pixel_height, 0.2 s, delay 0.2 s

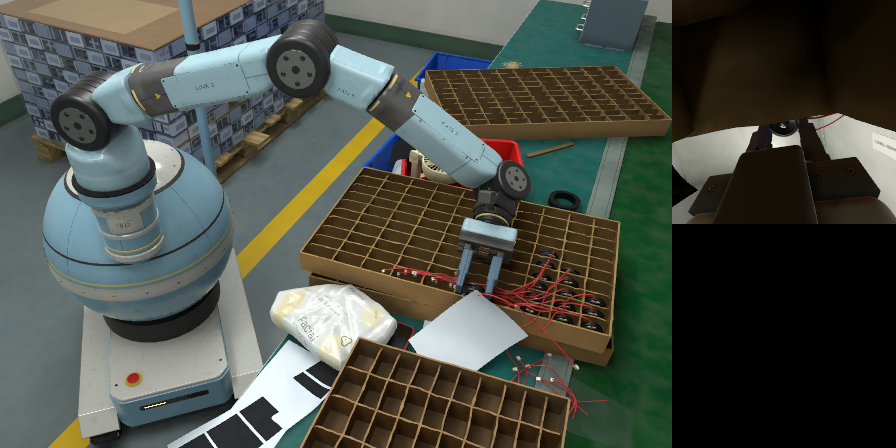R 240 701 675, -35 33 -88, 93 0 -37, 39. Camera 823, 0 64 77, 100 0 0

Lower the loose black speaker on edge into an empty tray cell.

R474287115500500500491
